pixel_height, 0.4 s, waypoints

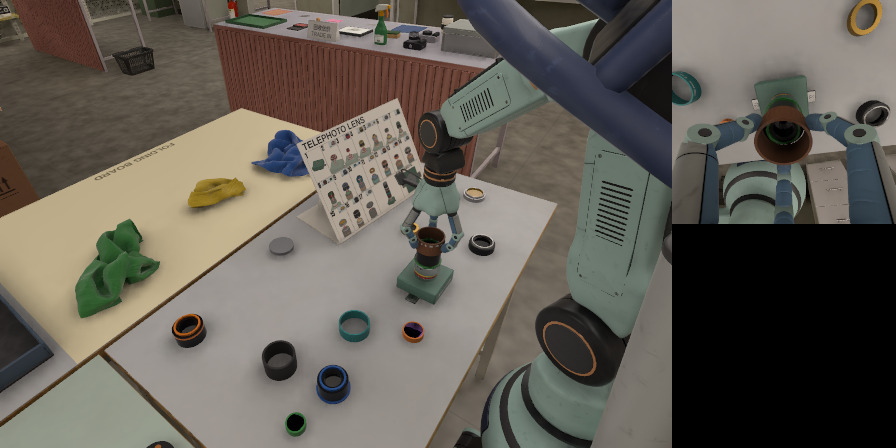R 181 567 659, 0 100 0, 97 0 25, 54, tips 0 -36 146, 30 17 145, -30 17 146. Base. Camera 701, -2 62 79, 100 4 0

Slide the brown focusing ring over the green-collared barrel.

R429241125500500500485t500513496i481489493m518490494
